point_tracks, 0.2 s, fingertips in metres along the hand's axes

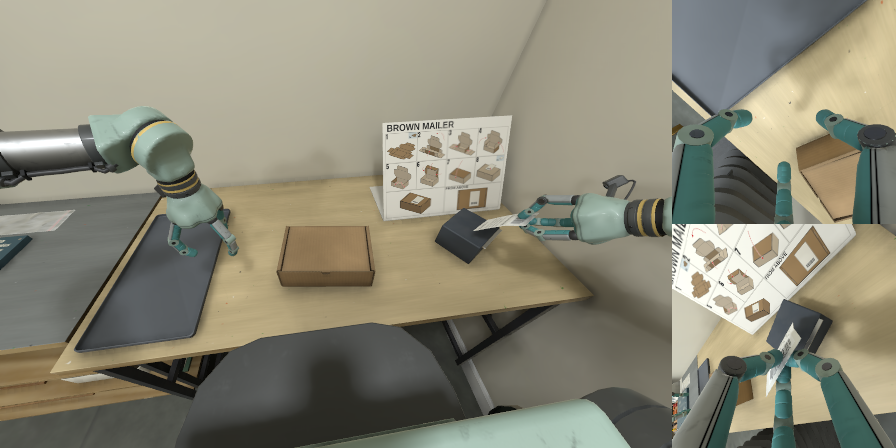R 430 -8 506, -37 1 93, 34 93 13, 0, tips 0 -10 146, 6 3 146, -6 3 146. L -271 41 507, 0 70 72, -3 -72 70, 81, tips 0 49 147, 42 -24 147, -42 -24 146. Base. Camera 531, 0 -70 -72
0: (604.7, 217.8, 0.394)
1: (524.5, 215.2, 0.505)
2: (526.6, 223.4, 0.507)
3 thumb: (0.000, -0.010, 0.146)
4 index: (0.006, 0.003, 0.146)
5 middle: (-0.006, 0.003, 0.146)
10: (190.5, 200.4, 0.421)
11: (222.3, 225.1, 0.542)
12: (206.5, 259.9, 0.471)
13 thumb: (0.000, 0.049, 0.147)
14 index: (0.042, -0.024, 0.147)
15 middle: (-0.042, -0.024, 0.146)
base: (0.000, 0.000, 0.000)

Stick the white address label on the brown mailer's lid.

0: (604.8, 217.9, 0.394)
1: (524.6, 215.3, 0.504)
2: (526.6, 223.5, 0.507)
3 thumb: (0.000, -0.006, 0.144)
4 index: (0.000, 0.000, 0.143)
5 middle: (0.000, 0.000, 0.142)
10: (190.4, 200.4, 0.421)
11: (222.3, 225.1, 0.542)
12: (206.4, 260.1, 0.471)
